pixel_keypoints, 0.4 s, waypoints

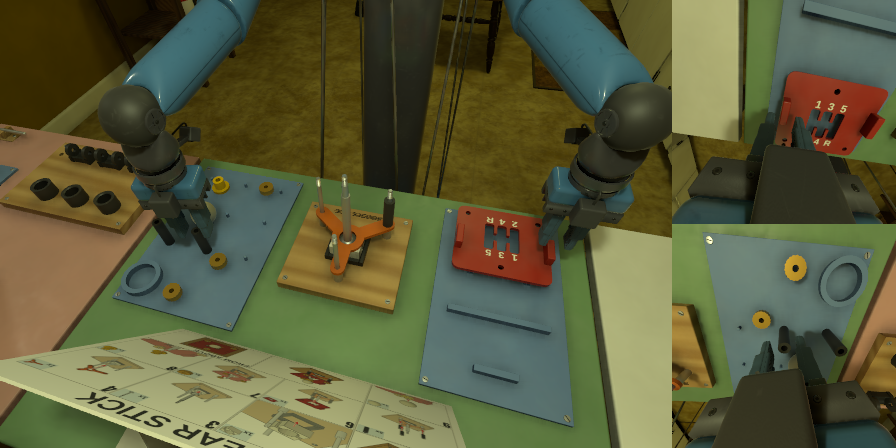R -243 6 644, 5 63 77, -100 1 6, 33. L 353 20 599, 6 63 77, -96 -18 22, 26. Base. Camera 558, -6 -63 -77

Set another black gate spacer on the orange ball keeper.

R335438520370512518354511516 L753437500703513500734522500 B500500500
